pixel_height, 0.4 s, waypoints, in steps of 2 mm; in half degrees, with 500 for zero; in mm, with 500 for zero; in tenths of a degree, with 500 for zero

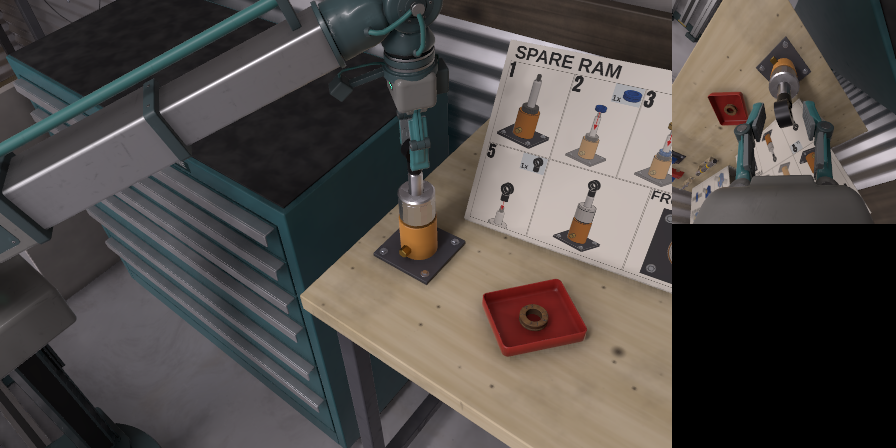R 39 549 693, 0 100 0, -16 -1 99, 49. Base. Camera 1646, -9 70 71, 99 13 0

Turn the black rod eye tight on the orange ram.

R413146549500377499500 B499500500
